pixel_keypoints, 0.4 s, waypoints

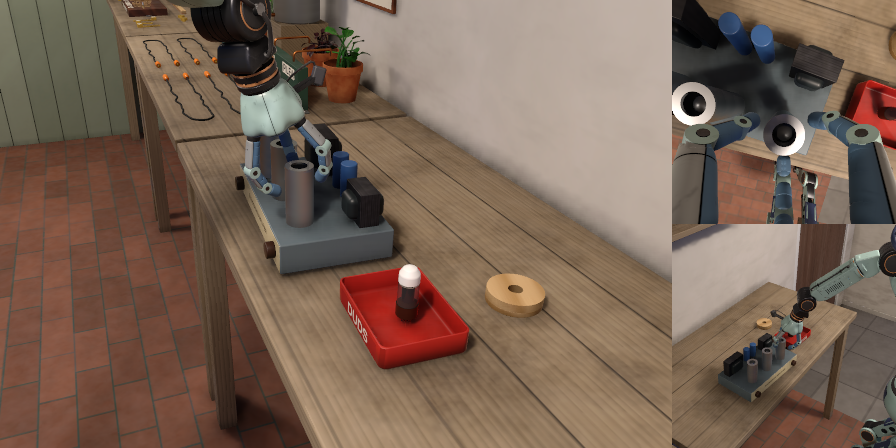R -60 -75 904, 27 74 62, 16 60 -79, 62, tips 0 -39 147, 34 19 147, -34 19 146. Base. Camera 502, 2 -88 -47

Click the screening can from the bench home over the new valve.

R400240425434322452442387418t500483500i514509500m485509500 B500500500
